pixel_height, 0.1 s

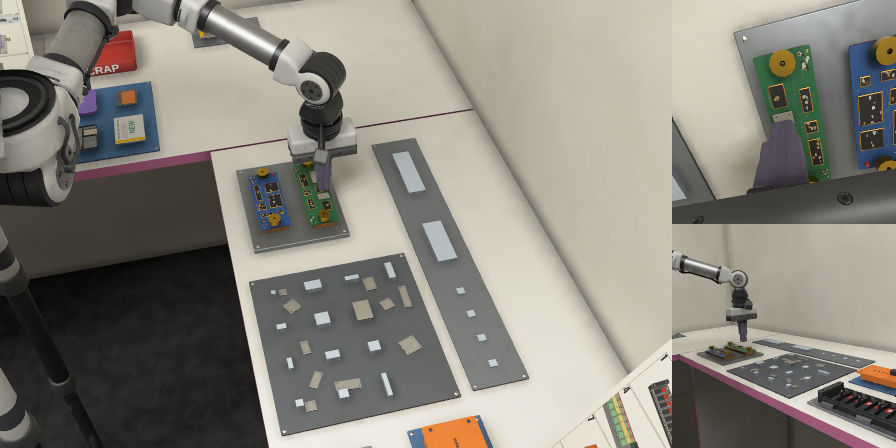R -27 964 1014, 0 100 0, -97 0 -24, 0. Base. Camera 1018, 0 73 69, 100 0 0

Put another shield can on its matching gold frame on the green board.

R323180056500500500501
